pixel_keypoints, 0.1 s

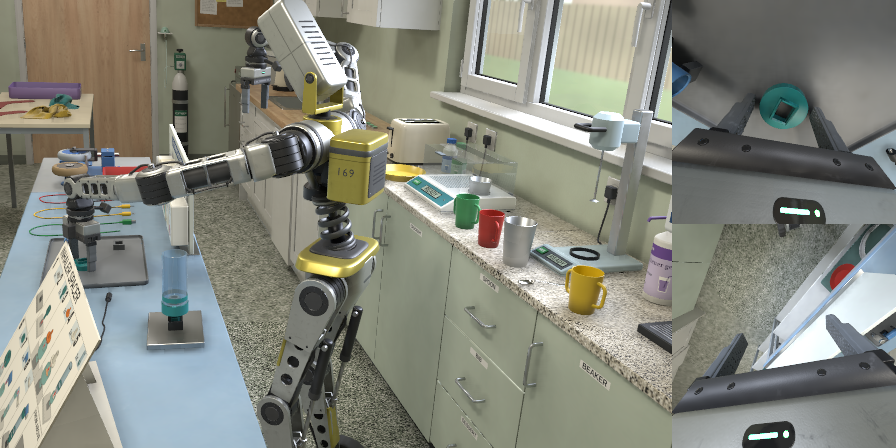R -250 -362 2177, -6 95 31, -37 27 -89, 110. L -673 102 1874, -6 95 30, 74 25 -63, 77. Base. Camera 1595, 6 -95 -31

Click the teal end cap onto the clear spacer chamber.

L246491500255561505242550495 B500500500
